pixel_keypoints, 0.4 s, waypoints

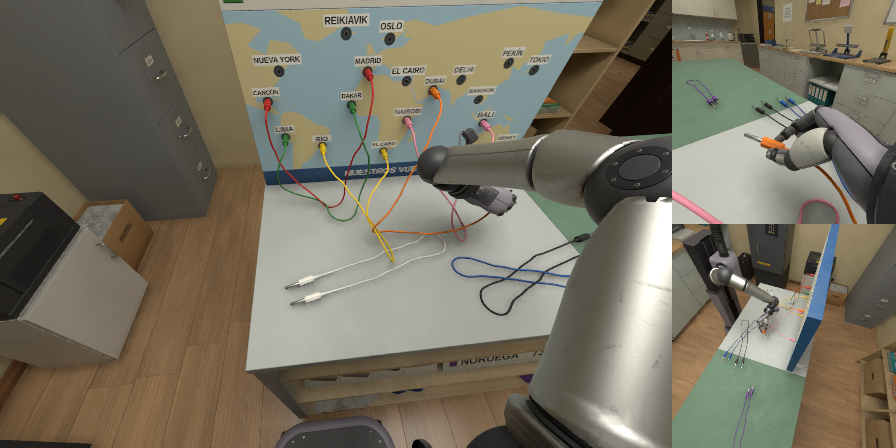R 359 -50 575, 59 10 80, 64 54 -55, 4, tips 13 27 105, 13 50 106, 6 38 53, -8 35 48. Base. Head -6 49. Camera 489, 0 -66 -75

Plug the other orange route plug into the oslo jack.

R649405326660408340671409340t501508498i501492498m500500500r500499500
